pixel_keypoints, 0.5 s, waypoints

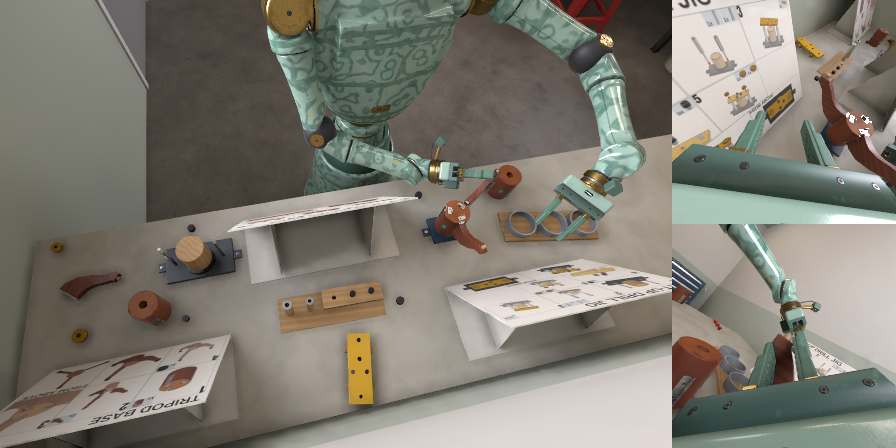R 407 -130 958, 88 13 -46, -47 8 -88, 25. L 516 10 870, -61 75 27, -69 -66 28, 50. Base. Camera 966, 4 -42 -91

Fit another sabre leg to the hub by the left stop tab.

R605425511651430507649429517 L752447500
